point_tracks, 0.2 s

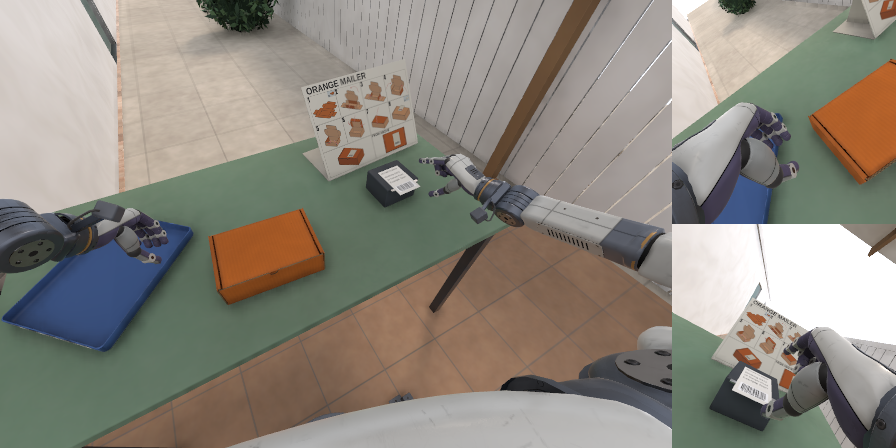R 251 -129 734, -51 0 86, -33 -92 -20, 55, tips 15 -2 125, 16 93 127, 6 44 75, -10 40 66, -21 39 59. L -364 51 552, 25 60 76, 23 73 -65, 31, tips 15 -23 124, 21 -70 125, 4 -70 125, -13 -71 121, -27 -73 109. Base. Head -13 50. Camera 1410, 0 -64 -77
0: (469.1, 167.5, 0.631)
1: (431.2, 188.6, 0.741)
2: (423.8, 162.1, 0.727)
3: (0.015, -0.002, 0.125)
4: (0.016, 0.093, 0.127)
5: (0.006, 0.044, 0.075)
6: (-0.010, 0.040, 0.066)
7: (-0.021, 0.039, 0.059)
10: (103.8, 210.5, 0.461)
11: (154.0, 258.1, 0.536)
12: (159.0, 238.3, 0.569)
13: (0.015, -0.023, 0.124)
14: (0.021, -0.070, 0.125)
15: (0.004, -0.070, 0.125)
16: (-0.013, -0.071, 0.121)
17: (-0.027, -0.073, 0.109)
base: (0.000, 0.000, 0.000)
head: (-0.232, 0.876)

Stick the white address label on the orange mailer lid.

0: (467.6, 169.7, 0.635)
1: (430.1, 189.8, 0.746)
2: (423.1, 164.2, 0.732)
3: (0.015, 0.000, 0.124)
4: (0.016, 0.098, 0.125)
5: (0.007, 0.044, 0.073)
6: (-0.010, 0.041, 0.066)
7: (-0.021, 0.039, 0.060)
10: (103.7, 210.5, 0.461)
11: (154.0, 258.2, 0.536)
12: (159.0, 238.2, 0.569)
